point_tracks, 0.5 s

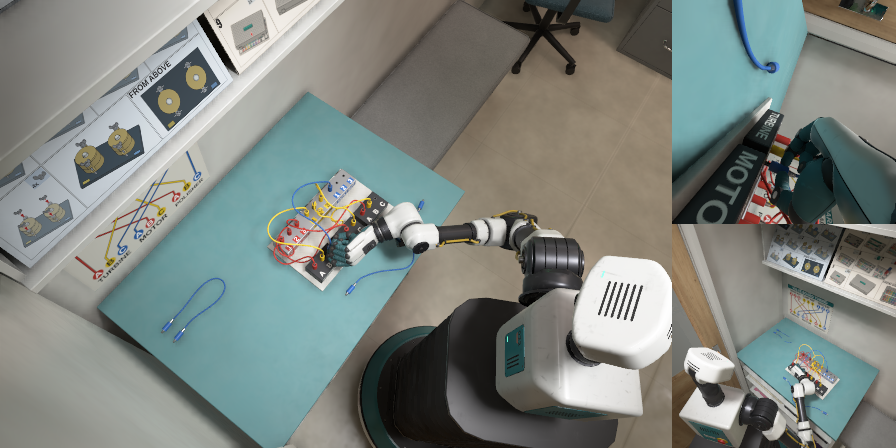R -24 63 1294, -91 -11 40, -29 86 -42, 1, tips 18 34 107, 18 56 110, 6 44 64, -10 43 56, -21 42 51. Base. Camera 1272, 5 -41 -91
0: (368.2, 252.9, 1.247)
1: (327.2, 243.2, 1.299)
2: (324.9, 250.0, 1.290)
3: (0.018, 0.034, 0.107)
4: (0.018, 0.056, 0.110)
5: (0.006, 0.044, 0.064)
6: (-0.010, 0.043, 0.056)
7: (-0.021, 0.042, 0.051)
base: (0.000, 0.000, 0.000)

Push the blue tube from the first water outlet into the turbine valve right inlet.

0: (368.5, 253.9, 1.261)
1: (328.0, 244.5, 1.314)
2: (325.8, 251.0, 1.305)
3: (0.022, 0.060, 0.089)
4: (0.025, 0.029, 0.088)
5: (0.007, 0.045, 0.063)
